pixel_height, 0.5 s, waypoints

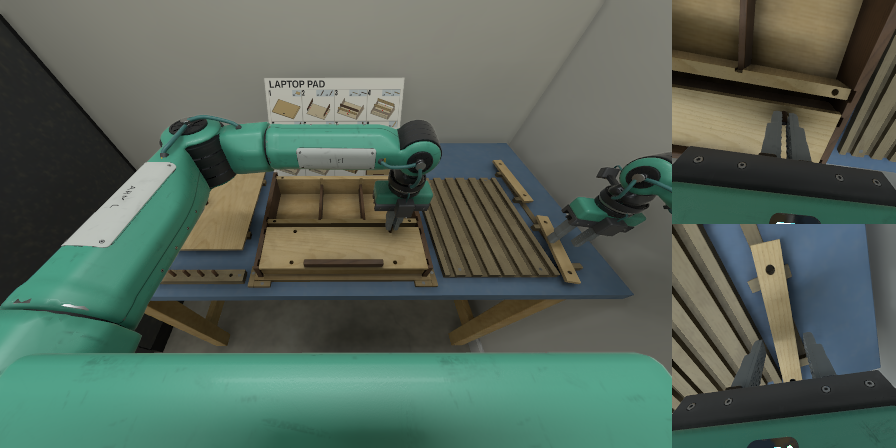R 580 470 320, 0 100 0, 98 0 -20, 46. L 136 428 336, 0 100 -1, 100 0 0, 7. Base. Head 0 52. Camera 506, 0 79 62, 100 0 0

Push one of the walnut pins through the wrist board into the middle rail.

R565238036 L390226067500500500493 B500500500
